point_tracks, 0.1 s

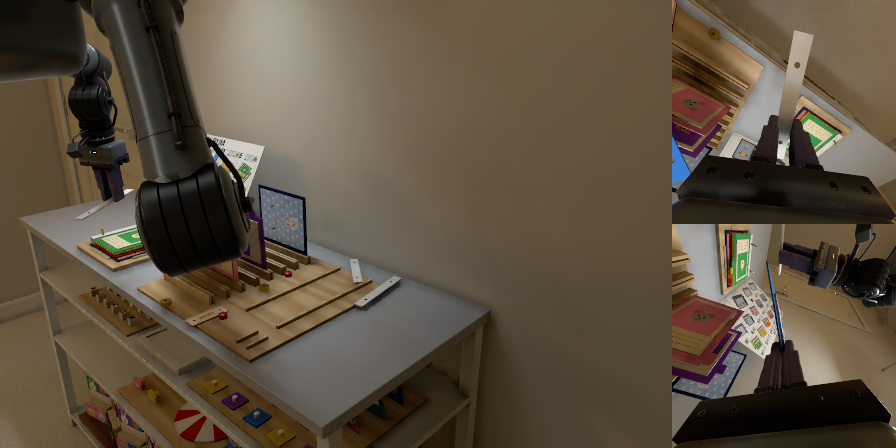R -286 -80 1073, -41 -26 88, -49 -74 -45, 5. L -501 -66 1215, 5 90 43, -94 -11 33, 19. Base. Camera 555, -1 -94 -34
0: (202.6, 196.2, 0.968)
1: (194.9, 187.8, 1.079)
2: (187.0, 177.8, 1.067)
10: (99.4, 141.9, 1.164)
11: (104.9, 192.7, 1.222)
12: (118.9, 194.3, 1.209)
base: (0.000, 0.000, 0.000)

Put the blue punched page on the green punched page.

0: (195.0, 201.3, 0.966)
1: (191.0, 190.0, 1.077)
2: (185.7, 181.4, 1.069)
10: (99.3, 141.9, 1.164)
11: (105.5, 192.8, 1.221)
12: (118.1, 194.3, 1.209)
